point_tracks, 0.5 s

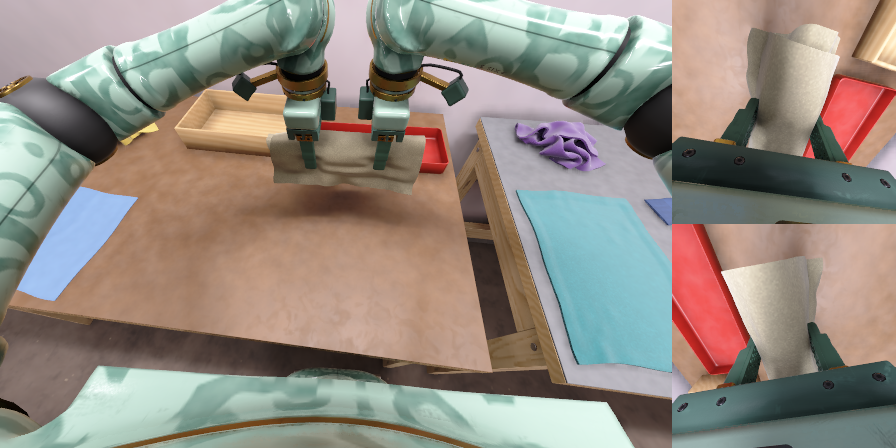R 81 -137 450, 2 47 88, -9 88 -46, 53. L -44 -142 457, 1 45 89, 8 -89 45, 58. Base. Camera 481, 0 -54 -84
0: (390.8, 87.5, 0.344)
1: (378.7, 135.6, 0.467)
2: (378.6, 164.8, 0.433)
10: (303.7, 87.0, 0.350)
11: (314.3, 132.7, 0.474)
12: (309.2, 163.7, 0.439)
base: (0.000, 0.000, 0.000)

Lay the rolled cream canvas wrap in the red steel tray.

0: (390.8, 87.2, 0.344)
1: (378.8, 135.8, 0.466)
2: (378.6, 163.9, 0.433)
10: (303.4, 87.2, 0.350)
11: (313.9, 133.3, 0.474)
12: (308.8, 163.2, 0.440)
base: (0.004, -0.079, 0.000)
